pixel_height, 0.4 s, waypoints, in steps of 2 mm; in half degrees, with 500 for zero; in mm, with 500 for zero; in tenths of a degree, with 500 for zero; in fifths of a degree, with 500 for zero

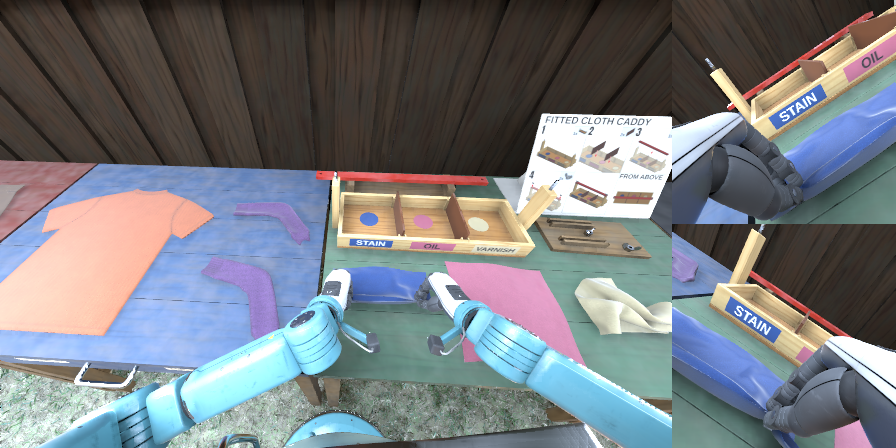R 198 533 249, -20 95 23, 4 -23 97, 0, tips 15 38 126, 20 51 126, 4 51 125. L 26 534 255, 21 95 22, -4 23 -97, 0, tips 14 -38 124, 22 -50 125, 4 -51 124. Base. Head -5 48. Camera 1369, 0 74 67, 100 0 0

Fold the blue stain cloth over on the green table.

R420310411504500500501t502519493i499490496m500496499 L346307411504500499500t502486495i499509496m500502499 B500500500
